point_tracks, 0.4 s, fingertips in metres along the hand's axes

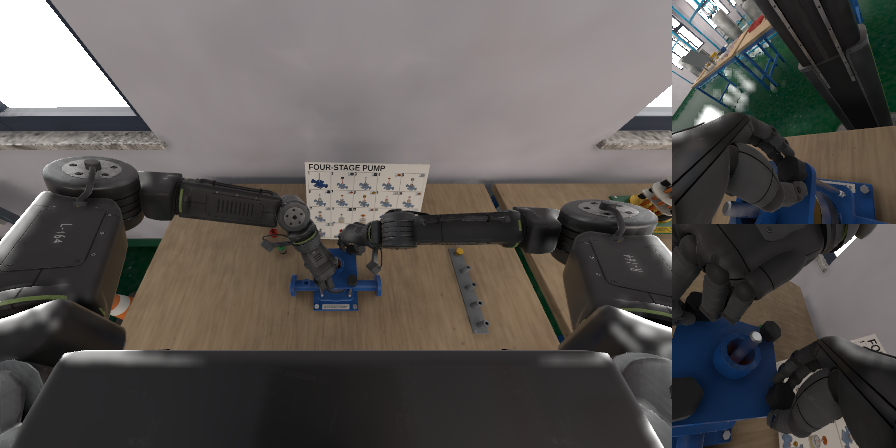R 42 73 620, 2 54 84, -82 -48 32, 24, tips 8 21 104, 20 57 105, 4 58 106, -8 33 50, -18 33 45. L -43 140 575, 0 53 85, -63 -66 41, 25, tips 15 -21 105, 20 -59 105, 6 -58 106, -8 -34 50, -18 -33 45. Base. Head 0 57. Camera 1589, 0 -54 -84
0: (352.2, 226.3, 0.520)
1: (356.9, 253.4, 0.613)
2: (343.5, 245.3, 0.627)
3 thumb: (0.008, 0.021, 0.104)
4 index: (0.020, 0.057, 0.105)
5 middle: (0.004, 0.058, 0.106)
6 ring: (-0.008, 0.033, 0.050)
7 little: (-0.018, 0.033, 0.045)
10: (315.1, 259.1, 0.474)
11: (313.3, 271.0, 0.585)
12: (323.7, 284.3, 0.566)
13 thumb: (0.015, -0.021, 0.105)
14 index: (0.020, -0.059, 0.105)
15 middle: (0.006, -0.058, 0.106)
16 ring: (-0.008, -0.034, 0.050)
17 little: (-0.018, -0.033, 0.045)
base: (0.000, 0.000, 0.000)
head: (0.000, 0.999)

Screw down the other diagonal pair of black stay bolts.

0: (352.9, 225.1, 0.519)
1: (359.8, 246.1, 0.623)
2: (340.5, 249.9, 0.617)
3 thumb: (0.010, 0.015, 0.105)
4 index: (0.020, 0.062, 0.105)
5 middle: (0.005, 0.064, 0.105)
6 ring: (-0.008, 0.033, 0.053)
7 little: (-0.018, 0.033, 0.047)
10: (314.5, 259.5, 0.473)
11: (307.5, 277.8, 0.575)
12: (328.4, 279.0, 0.573)
13 thumb: (0.014, -0.016, 0.104)
14 index: (0.020, -0.064, 0.105)
15 middle: (0.006, -0.062, 0.105)
16 ring: (-0.008, -0.033, 0.052)
17 little: (-0.017, -0.033, 0.046)
